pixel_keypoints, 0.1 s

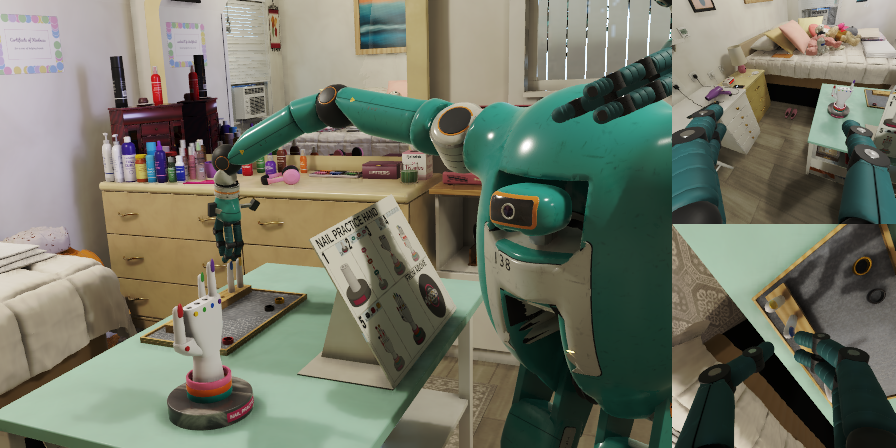R -267 70 1676, -7 93 35, 55 33 -77, 22, tips 0 -20 146, 12 19 147, -12 19 147. L 248 -117 692, -91 39 12, 9 -8 99, 126, tips 0 75 145, 12 -74 147, -12 -74 147. Base. Camera 564, -5 -97 -23

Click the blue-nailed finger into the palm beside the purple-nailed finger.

R391478501387544500394551503t500500500i500500500m500500500 L856249500727333500766314500 B500500500
